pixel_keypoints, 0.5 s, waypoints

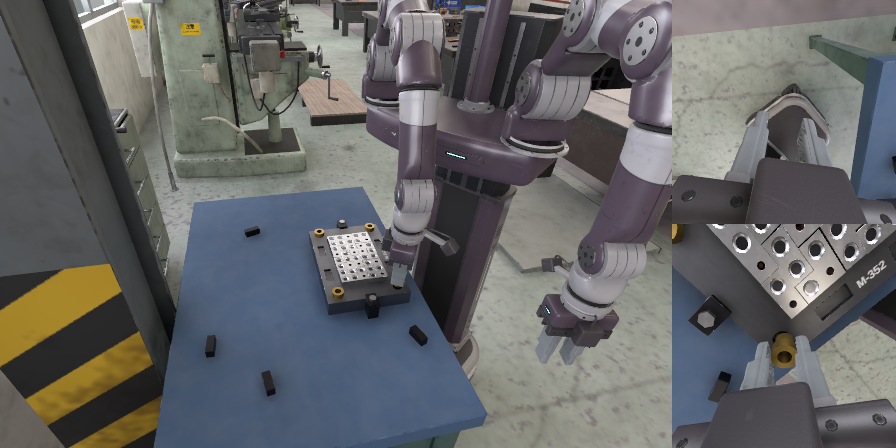R 141 113 843, -2 74 67, 31 -63 71, 24. L 384 227 664, -2 82 57, -100 -5 4, 31. Base. Camera 649, 2 -82 -58

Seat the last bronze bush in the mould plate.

R569520504560582514562573494 L743621500 B500500500
